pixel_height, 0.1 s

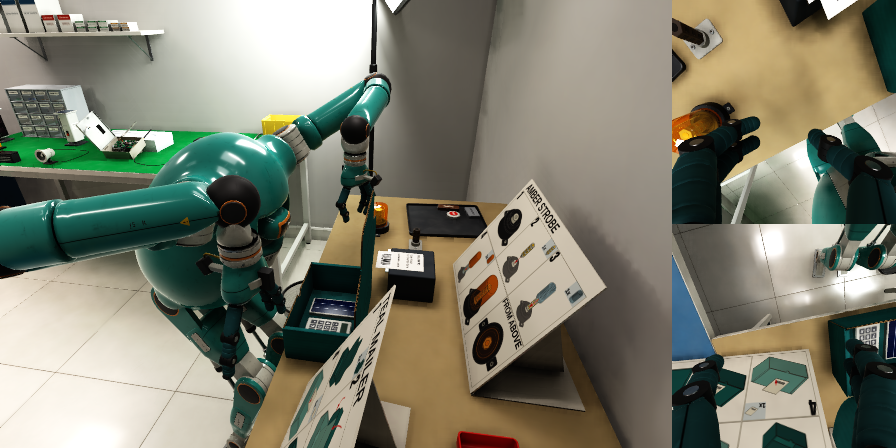R -141 450 464, 0 100 0, 33 0 94, 126, tips 0 -75 146, 12 74 147, -12 74 147. L 43 488 966, 0 100 0, -71 0 -71, 51, tips 0 35 145, 12 -34 147, -12 -34 147. Base. Camera 615, -1 48 88, 100 2 0

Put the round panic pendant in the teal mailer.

R253333165500500500500t500500500i500500500m500500500 L370207126501511499501t500500500i500500500m500500500 B500500500
